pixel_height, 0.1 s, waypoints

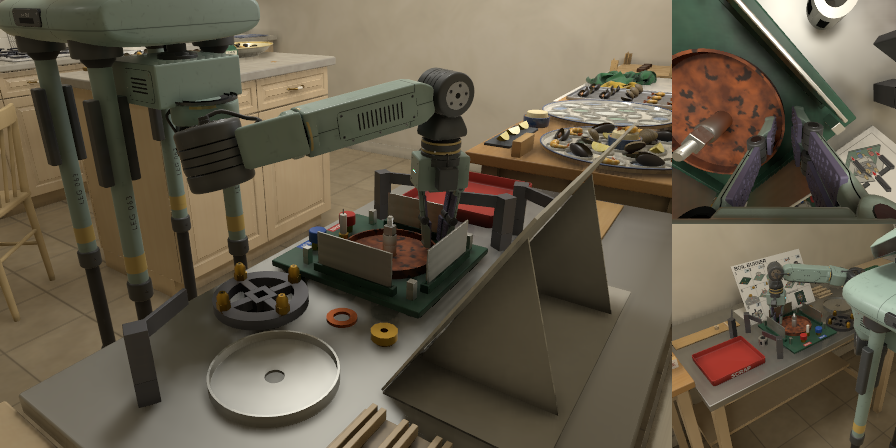R 164 393 840, 0 100 0, 99 0 14, 18. Base. Camera 445, -1 40 92, 100 2 0

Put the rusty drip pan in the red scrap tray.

R434240043500500500500 B500500500
